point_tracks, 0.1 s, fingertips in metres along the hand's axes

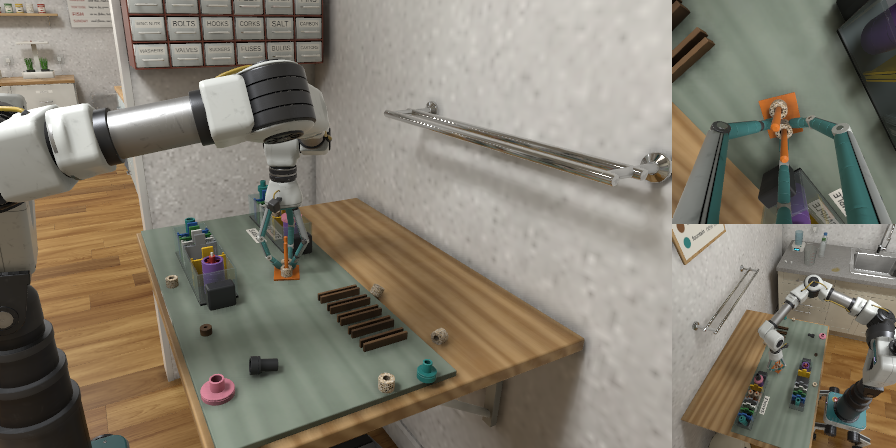R -114 91 1162, 0 93 37, -78 -23 58, 19, tips 0 -15 198, 12 8 199, -15 9 199. Base. Camera 1332, 0 -93 -38
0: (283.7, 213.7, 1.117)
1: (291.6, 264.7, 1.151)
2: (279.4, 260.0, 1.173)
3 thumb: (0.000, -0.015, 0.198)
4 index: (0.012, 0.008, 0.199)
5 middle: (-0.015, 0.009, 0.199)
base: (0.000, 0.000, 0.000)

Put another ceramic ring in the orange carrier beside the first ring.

0: (283.5, 213.6, 1.117)
1: (289.1, 263.7, 1.154)
2: (281.5, 260.8, 1.168)
3 thumb: (-0.001, -0.006, 0.196)
4 index: (-0.003, 0.001, 0.194)
5 middle: (0.002, 0.000, 0.193)
